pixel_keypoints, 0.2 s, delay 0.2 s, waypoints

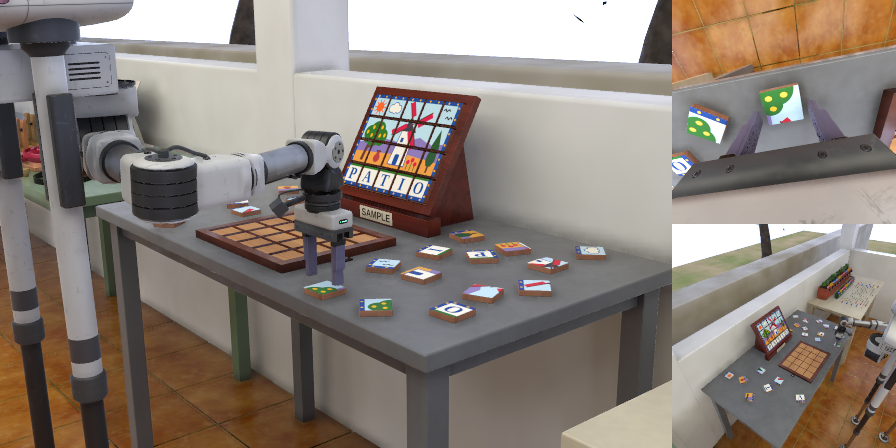R -21 88 1539, 2 97 25, -64 -18 75, 64. Base. Camera 512, -3 -97 -25

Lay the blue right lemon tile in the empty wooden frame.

R487490502503595502475578502 B500500500
